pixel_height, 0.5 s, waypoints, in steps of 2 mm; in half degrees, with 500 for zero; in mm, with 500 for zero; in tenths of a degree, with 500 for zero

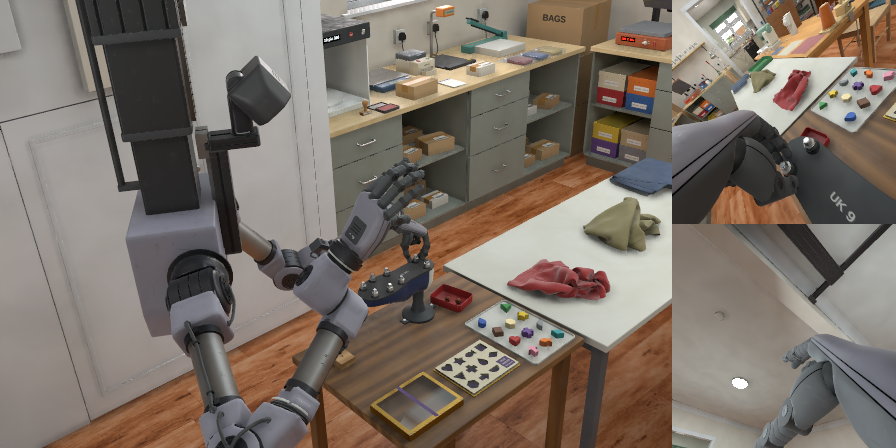R 88 512 1088, 84 -9 53, 3 -97 -23, 96, tips 15 -12 123, 26 105 124, 5 106 125, -16 106 122, -40 102 103. L 167 1043 1771, 0 100 -1, -90 -1 -43, 24, tips 15 -27 124, 22 -66 126, 5 -67 125, -11 -40 66, -27 -38 59. Base. Camera 1232, -3 46 89, 100 7 0

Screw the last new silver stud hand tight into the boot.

R405193360500500500500i500500500r500500500 L415255095501365501500t500500500i500500500m500500500r500500500l500500500
